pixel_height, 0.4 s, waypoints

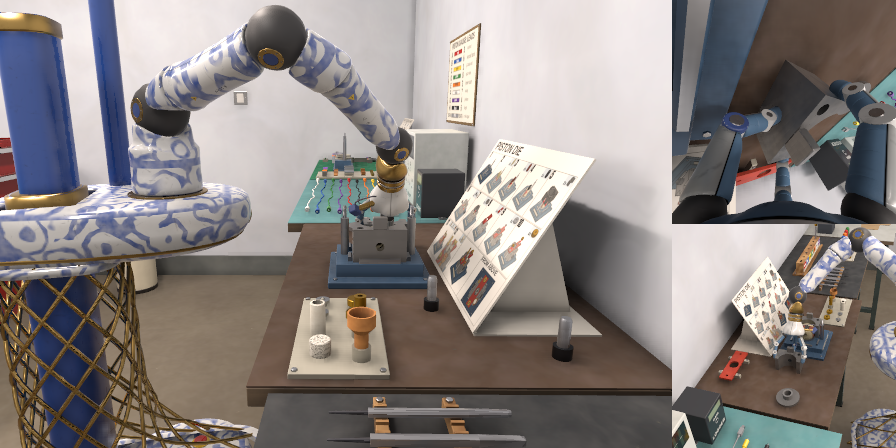R 117 293 1103, 0 86 50, 1 -50 86, 75, tips 0 -8 145, 57 30 147, -56 29 147. Base. Camera 337, 0 24 97, 100 1 0

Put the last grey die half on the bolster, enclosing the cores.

R385213092499500500478t500526481i452475491m548477490 B500500500
